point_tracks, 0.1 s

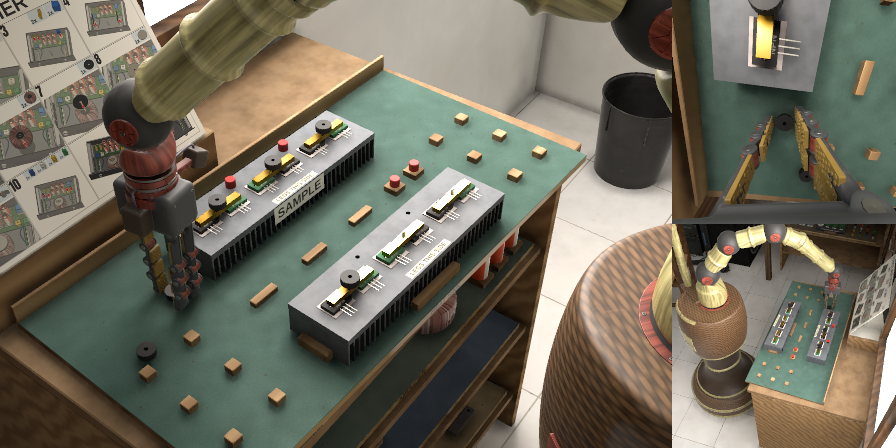R -221 82 1194, 2 75 66, 87 32 -38, 32. Base. Camera 890, -2 -74 -67
0: (158.4, 216.5, 1.114)
1: (156.5, 276.7, 1.203)
2: (186.8, 290.0, 1.184)
base: (0.000, 0.000, 0.000)

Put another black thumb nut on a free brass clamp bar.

0: (158.4, 216.4, 1.114)
1: (165.5, 280.7, 1.198)
2: (177.5, 285.9, 1.190)
